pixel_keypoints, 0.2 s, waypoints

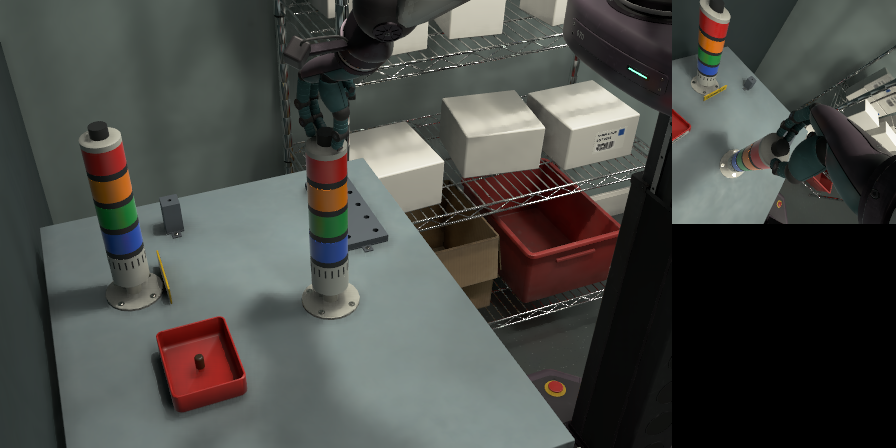R -13 -120 1045, 3 80 60, -55 -49 68, 34, tips 14 22 124, 24 71 126, 6 71 125, -10 41 66, -21 39 60. Base. Camera 833, -2 -80 -60

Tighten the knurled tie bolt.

R487236500506369510473357492t500500500i500500500m500500500r500500499l500500500 B500500500
